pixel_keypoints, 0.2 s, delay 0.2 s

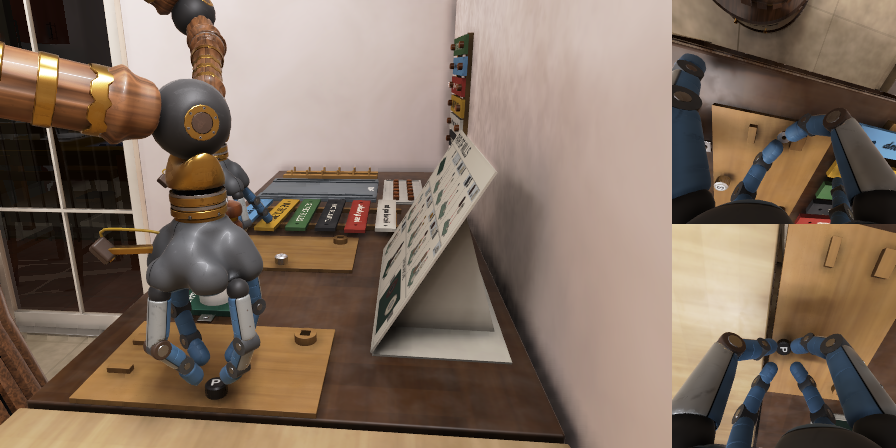R -145 162 604, 1 95 30, 66 -23 71, 34, tips 0 -27 178, 27 0 178, 0 27 179, -27 0 179. L -243 33 1118, 6 94 35, -80 -17 58, 13, tips 0 16 163, 132 0 168, 0 -16 163, -133 0 168. Base. Camera 390, -1 -95 -30

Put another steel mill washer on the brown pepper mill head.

R369562500357717497397686502t500500500i500500500m500500500r500500500 L381393449386476447391479451t500496498i490500506m500505497r504500503 B500500500
